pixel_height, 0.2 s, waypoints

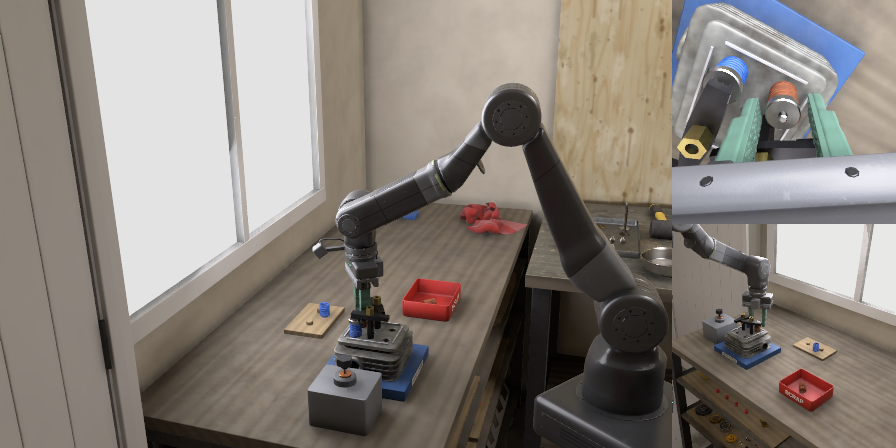R 33 654 1383, 0 100 0, -21 0 98, 37. Base. Camera 785, -1 31 95, 100 4 0

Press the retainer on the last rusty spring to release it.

R362309130 B500500500
